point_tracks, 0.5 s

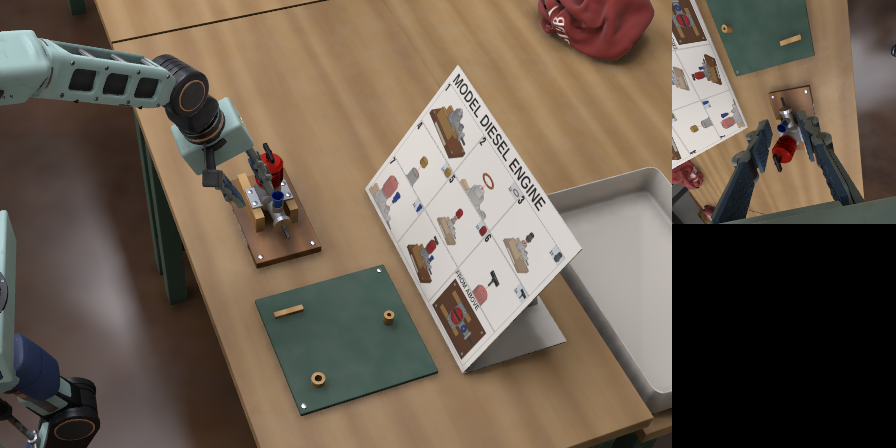R -134 -56 1563, 28 45 85, -88 46 4, 37. Base. Camera 1382, 5 -64 -76
0: (219.8, 147.1, 1.462)
1: (265.0, 178.3, 1.562)
2: (232.5, 195.5, 1.565)
base: (0.000, 0.000, 0.000)

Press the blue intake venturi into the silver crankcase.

done
